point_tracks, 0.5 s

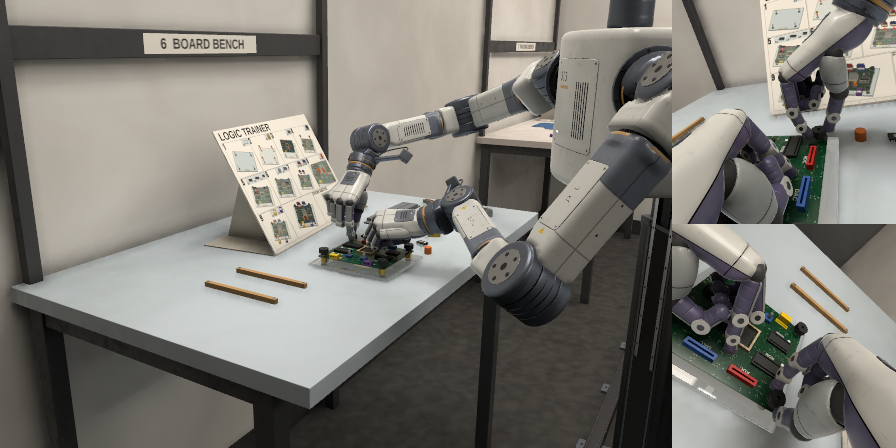R 36 21 1394, 0 96 26, -53 22 -82, 3, tips 8 35 124, 23 60 126, 6 45 70, -10 41 62, -22 41 56. L 89 47 1335, -32 64 70, 92 38 8, 0, tips 21 -44 81, 17 -51 125, 6 -44 74, -10 -40 66, -22 -39 59. Base. Camera 433, 0 -96 -27
0: (351.3, 179.4, 1.363)
1: (353.6, 231.0, 1.404)
2: (348.4, 233.4, 1.385)
3: (0.008, 0.035, 0.124)
4: (0.023, 0.060, 0.126)
5: (0.006, 0.045, 0.070)
6: (-0.010, 0.041, 0.062)
7: (-0.022, 0.041, 0.056)
10: (398.7, 208.0, 1.252)
11: (380.9, 246.7, 1.336)
12: (372.3, 243.2, 1.334)
13: (0.021, -0.044, 0.081)
14: (0.017, -0.051, 0.125)
15: (0.006, -0.044, 0.074)
16: (-0.010, -0.040, 0.066)
17: (-0.022, -0.039, 0.059)
base: (0.000, 0.000, 0.000)

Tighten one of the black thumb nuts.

0: (350.2, 180.2, 1.365)
1: (352.4, 231.9, 1.404)
2: (347.8, 234.0, 1.388)
3: (0.016, 0.032, 0.125)
4: (0.015, 0.062, 0.126)
5: (0.006, 0.045, 0.069)
7: (-0.021, 0.041, 0.056)
10: (395.9, 214.5, 1.257)
11: (379.2, 253.7, 1.340)
12: (370.5, 250.3, 1.338)
14: (0.015, -0.058, 0.126)
